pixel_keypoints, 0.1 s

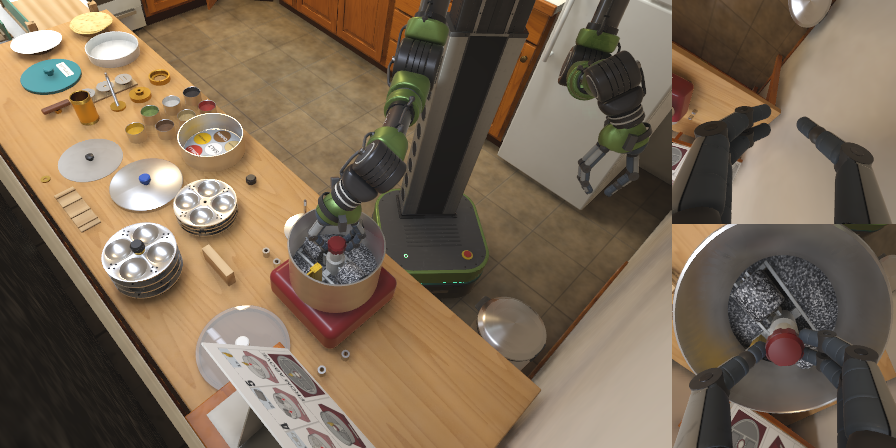R 1 42 1022, -3 61 79, 98 -13 14, 34, tips 0 -26 145, 12 24 146, -12 24 147. L 566 -79 1017, -14 83 53, 97 22 -8, 28, tips 0 23 146, 12 -23 147, -12 -22 146. Base. Camera 1064, 5 -61 -79

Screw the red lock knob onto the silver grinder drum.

R503473504491522510507533493t500510498i500494499m500493498 L786366500770447500750441500t500500500i500500500 B500500500
